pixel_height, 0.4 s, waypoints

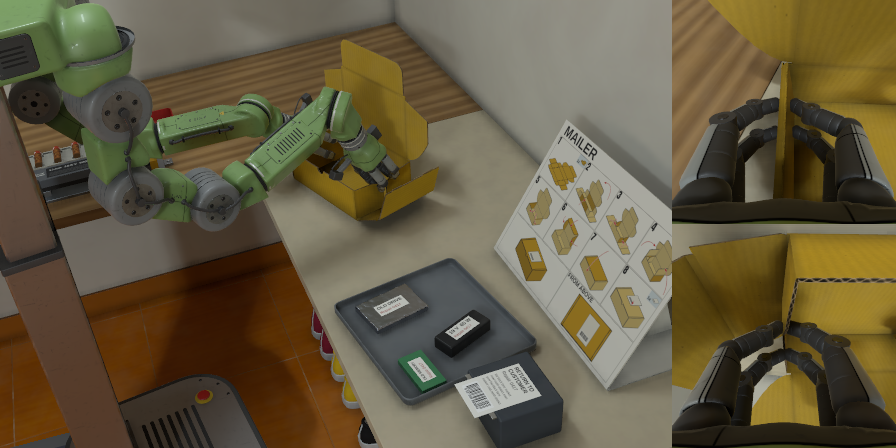R -2 1062 1600, 35 89 30, -64 -1 77, 0, tips 19 -6 146, 18 7 146, -18 6 146, -18 -4 145. L -127 1085 1807, 59 64 49, 63 1 -78, 6, tips 18 12 142, 18 -10 142, -18 -11 142, -18 16 144. Base. Camera 1134, -6 59 81, 99 10 0

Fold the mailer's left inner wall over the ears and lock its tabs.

R383182066499500501500t500511495i499481491m500482490r500516491 L329147035500503500494t500486493i500521488m500523488r500472485 B500500500
